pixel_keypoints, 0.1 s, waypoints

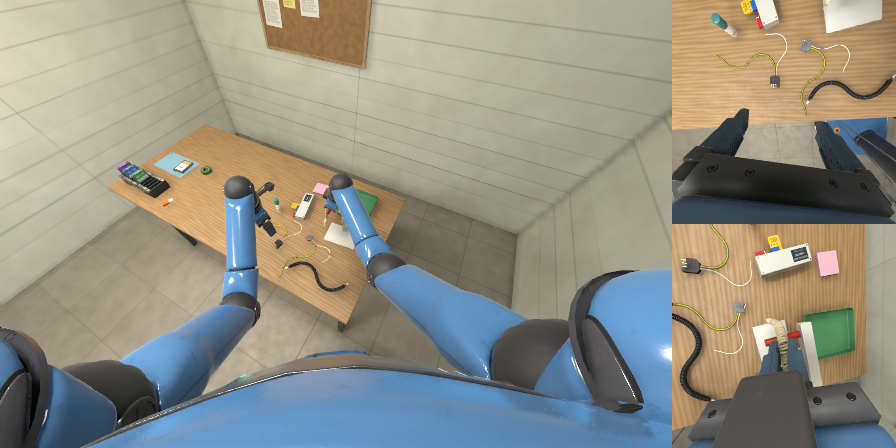R -17 -78 942, -15 22 97, 40 -88 26, 13. L -265 -2 818, 0 42 91, 71 64 -30, 94. Camera 1746, 0 -57 -82

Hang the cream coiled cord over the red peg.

R500459513493480510498465514 L416474498
